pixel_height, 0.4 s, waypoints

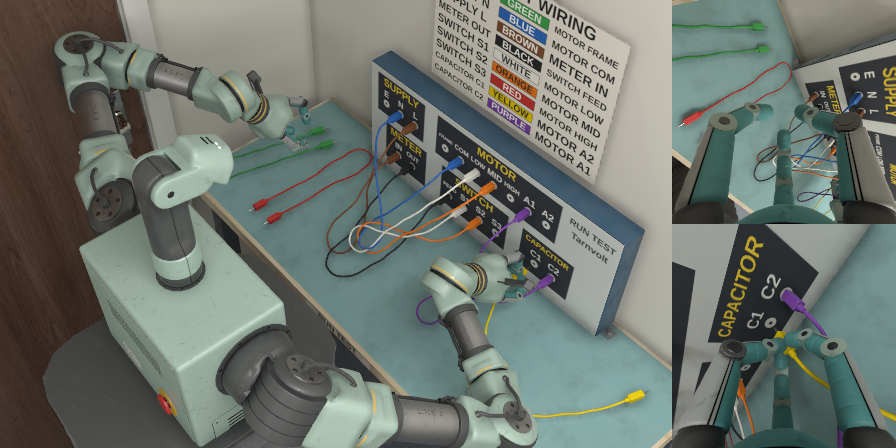R 306 1339 1056, 65 57 51, -45 82 -35, 3, tips 0 -5 141, 11 2 144, -11 2 144. L -113 1212 1341, 47 76 45, 55 -65 53, 30, tips 0 23 147, 20 -11 146, -20 -11 147. Base. Camera 1411, -2 75 67, 100 3 0

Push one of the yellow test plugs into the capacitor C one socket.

R522269072501501499522t500517488i467485473m533486473 L298129199500500500499t500500499i499500499m501500499 B500500500
